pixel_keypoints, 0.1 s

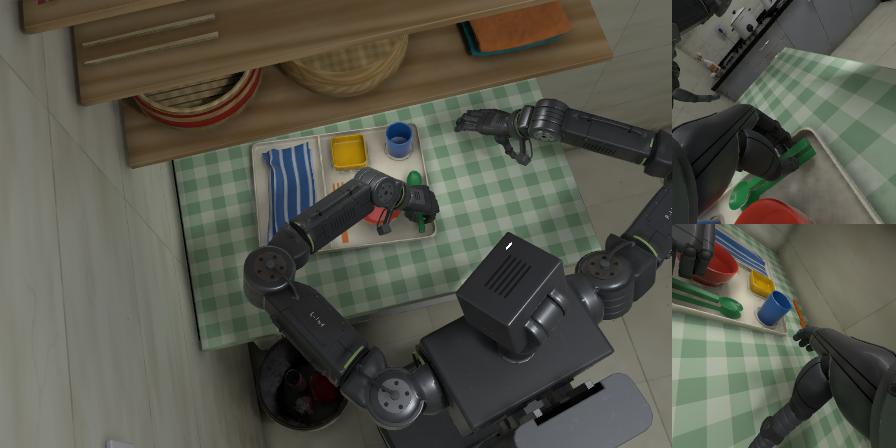R 330 -179 1564, 1 34 94, -86 -47 18, 81, tips 13 -30 91, 18 108 91, 3 108 93, -11 109 90, -25 102 74. L 190 -13 1562, 9 36 93, -99 14 4, 9, tips 13 -27 104, 20 -48 106, 5 -49 105, -9 -36 47, -18 -36 43. Base. Camera 2277, -6 -36 -93

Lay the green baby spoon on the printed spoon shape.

R657340500t499500500i500500500m500500500r500500500l499502497 L585458502579490502588488502t502487496i499508497m500505498r500500500l500500500 B500500500
